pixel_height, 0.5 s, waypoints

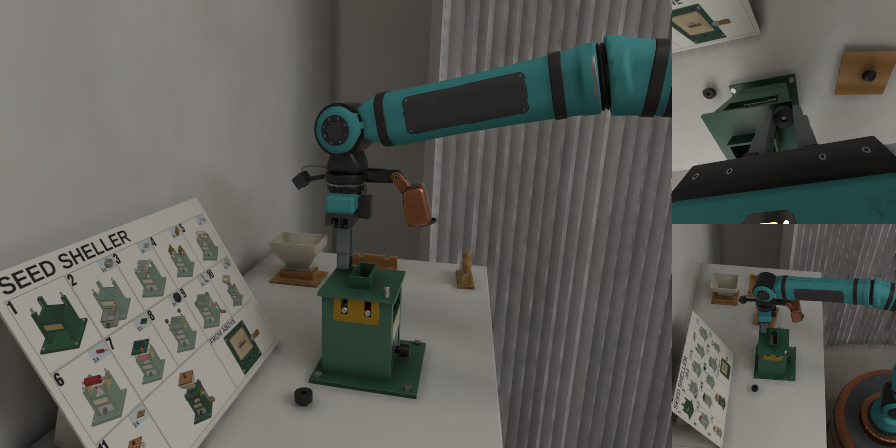R 17 281 833, 0 100 0, 20 0 98, 25. Camera 446, 0 25 97, 100 -1 0

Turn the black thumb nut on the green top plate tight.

R344258166499500500514
